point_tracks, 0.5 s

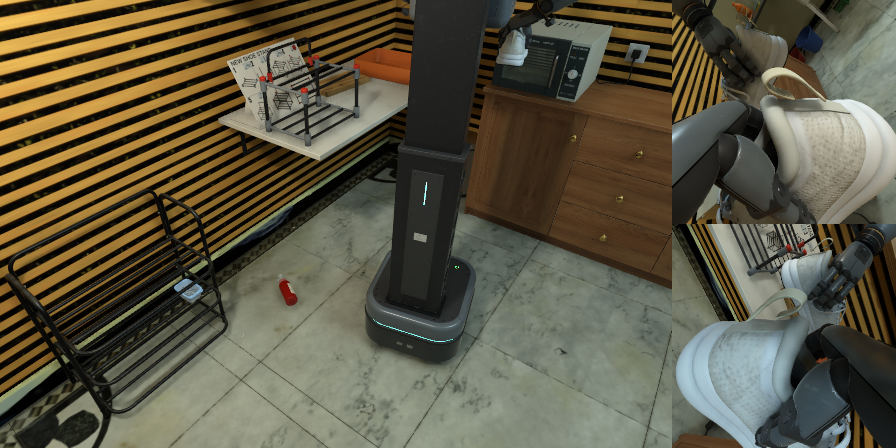R 678 -682 1708, 17 50 85, -92 -23 32, 72, tips 17 5 125, 28 95 126, 6 93 126, -17 92 121. L 404 -750 1807, 18 51 84, -92 -22 33, 70, tips 17 4 124, 27 -84 125, 6 -81 125, -15 -79 121. Base. Camera 1642, -2 -80 -60
0: (519.7, 14.5, 1.607)
1: (526.8, 44.1, 1.694)
2: (501.4, 41.6, 1.723)
3: (0.017, 0.005, 0.125)
4: (0.028, 0.095, 0.126)
5: (0.006, 0.093, 0.126)
6: (-0.017, 0.092, 0.121)
10: (436.1, 8.7, 1.706)
11: (424.8, 34.9, 1.822)
12: (447.1, 36.9, 1.792)
13: (0.017, 0.004, 0.124)
14: (0.027, -0.084, 0.125)
15: (0.006, -0.081, 0.125)
16: (-0.015, -0.079, 0.121)
base: (0.000, 0.000, 0.000)

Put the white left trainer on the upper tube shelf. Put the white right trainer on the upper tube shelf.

0: (519.7, 14.1, 1.603)
1: (524.8, 43.4, 1.692)
2: (503.5, 41.4, 1.717)
3: (0.019, 0.038, 0.121)
4: (0.031, 0.090, 0.127)
5: (0.004, 0.075, 0.125)
10: (435.9, 8.3, 1.702)
11: (426.5, 34.7, 1.816)
12: (445.1, 36.3, 1.791)
13: (0.018, -0.033, 0.125)
14: (0.025, -0.059, 0.121)
15: (0.006, -0.068, 0.122)
16: (-0.016, -0.075, 0.121)
base: (0.030, 0.000, -0.003)
